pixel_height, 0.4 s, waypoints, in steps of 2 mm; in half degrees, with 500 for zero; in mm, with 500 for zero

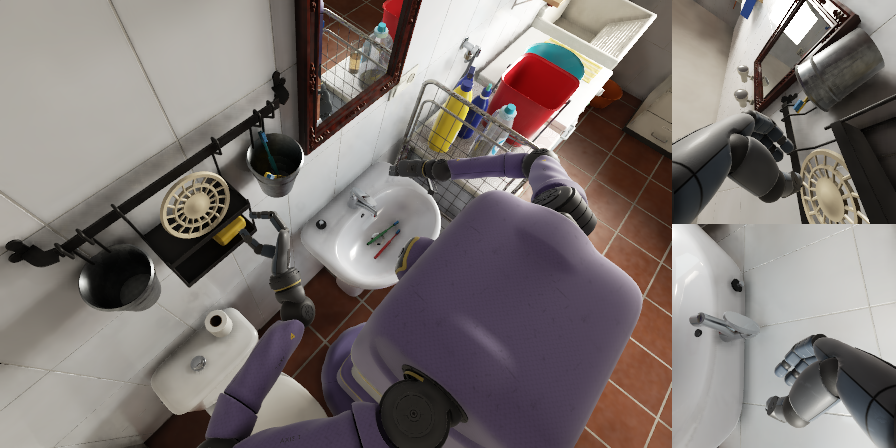R 320 1118 798, -1 83 55, -100 -6 7, 26, tips 17 19 105, 26 61 106, 7 61 106. L -129 681 339, -86 -22 45, -50 44 -74, 26, tips 17 -19 106, 26 -61 106, 7 -61 106. Camera 2173, 6 89 45, 100 -7 0

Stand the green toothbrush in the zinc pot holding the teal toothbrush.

R405181508462554515499t500500500i500500500m500500500 L250224746t500500500i500500500
